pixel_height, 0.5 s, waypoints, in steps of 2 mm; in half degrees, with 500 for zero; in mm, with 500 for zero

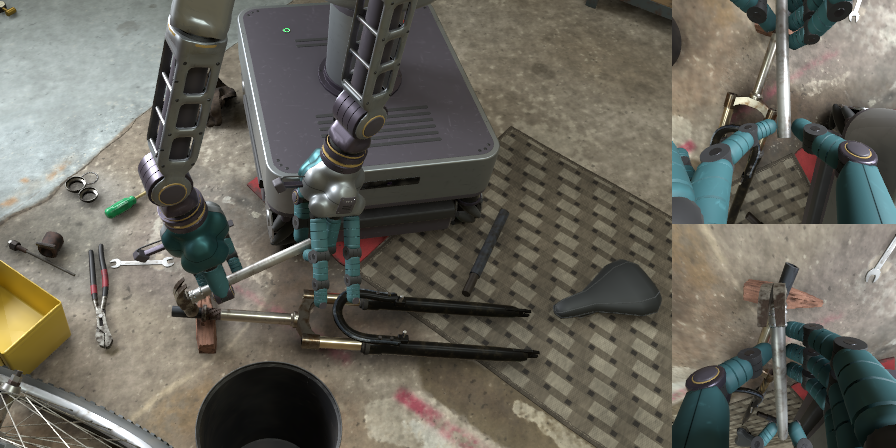R -154 1252 897, 21 97 11, -37 -2 93, 16, tips 0 -31 232, 37 12 235, 0 13 234, -37 13 234. L 21 1200 962, -23 97 -9, -37 0 93, 22, tips 0 27 232, 37 -164 207, 0 -24 235, -37 -163 208. Camera 1402, 5 76 65, 100 -7 0

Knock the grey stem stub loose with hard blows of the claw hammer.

R220277076500500500485t500519493i500488495m500491496r500491496 L305241101500500500480t500484494i500508507m500522491r500507505
